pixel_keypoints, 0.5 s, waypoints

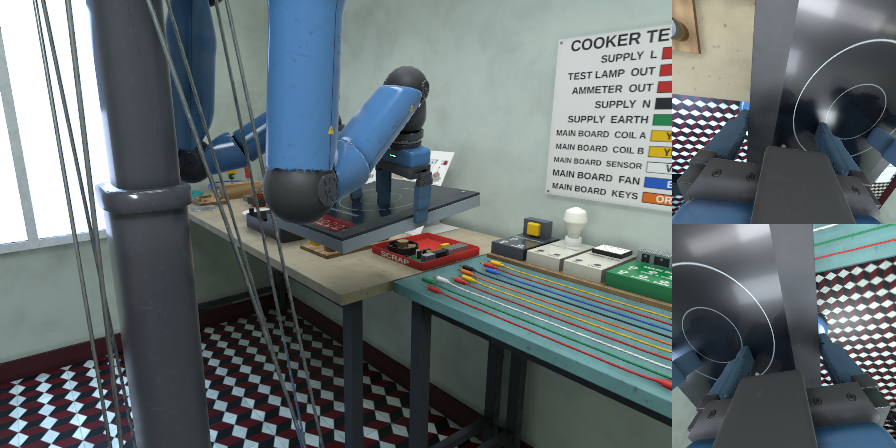R 127 -33 905, 2 91 42, 57 33 -75, 94. L 16 -70 1066, 20 97 17, 54 3 -84, 94. Base. Camera 412, -2 -97 -24

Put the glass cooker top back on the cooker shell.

R563381507543456506580483514 L498374492524450490496454491 B500503500
